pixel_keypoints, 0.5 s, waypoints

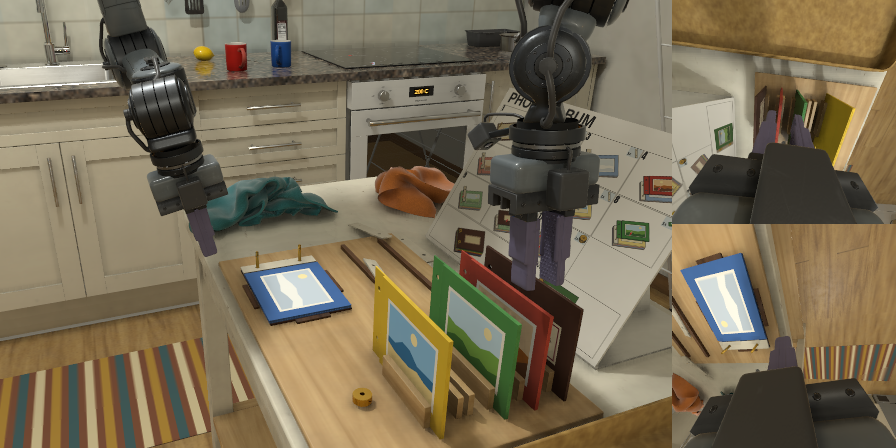R -186 30 880, 19 87 45, -91 33 -25, 0. L 208 50 627, 3 96 28, -95 12 -29, 24. Base. Camera 1283, 1 -92 -40

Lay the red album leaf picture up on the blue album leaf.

R347417500 L718426489694604486729593490 B500500500
